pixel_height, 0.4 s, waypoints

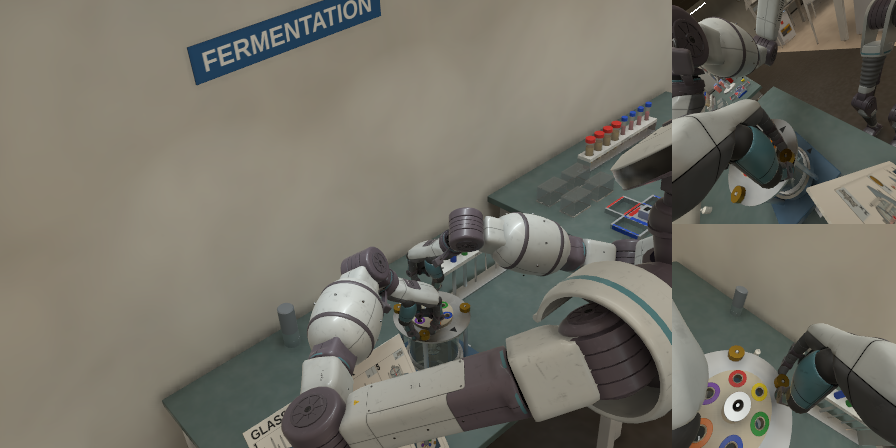R 95 1169 1420, -1 100 0, -66 -1 75, 9, tips 19 37 153, 29 77 154, 8 55 80. L 70 1168 1258, 2 100 1, -94 2 -34, 10, tips 22 -37 153, 23 -80 155, 9 -55 79. Base. Camera 1378, -7 55 83, 99 12 0

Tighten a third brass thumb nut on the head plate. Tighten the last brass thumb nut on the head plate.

R425286210501440499499t497500499i508500500m500500503 L422329215499441501501t497501500i501499500m500500500 B500500500
